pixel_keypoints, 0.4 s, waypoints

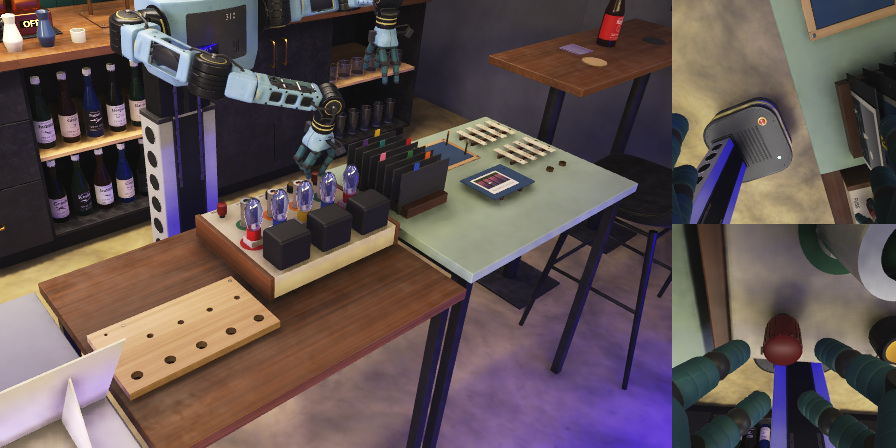R -68 -155 1785, -23 72 65, -69 35 -63, 38, tips 18 -28 131, 19 26 131, -19 17 129, -19 -16 129. L 132 -451 1919, -7 84 54, 38 52 -76, 112, tips 19 66 131, 19 -66 131, -19 -66 131, -19 66 131. Base. Camera 952, 7 -84 -54

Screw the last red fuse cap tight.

R485332464485383469467398457t501489500i500512500m500521502r500479502 L548212500 B500500500
